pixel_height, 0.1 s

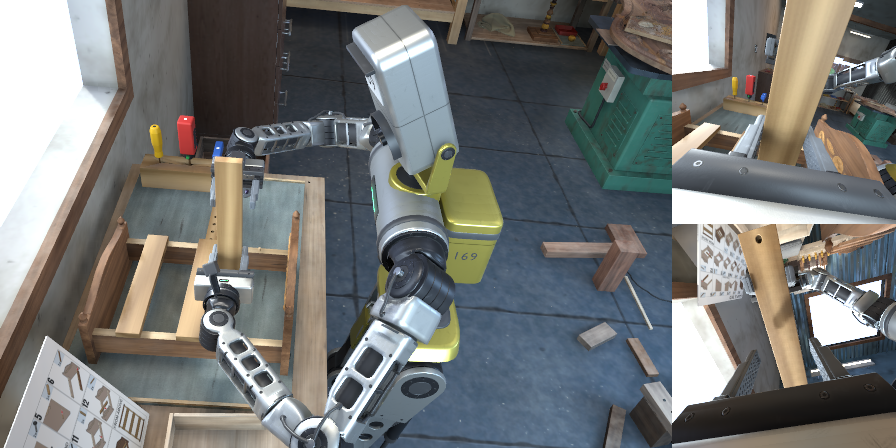R -125 810 946, 2 -1 -100, 100 0 2, 69. L -123 900 887, -1 3 100, 100 0 1, 50. Base. Camera 1166, 7 67 74, 99 -11 0

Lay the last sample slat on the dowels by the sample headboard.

R232200356500500500460 L230255262496501500490
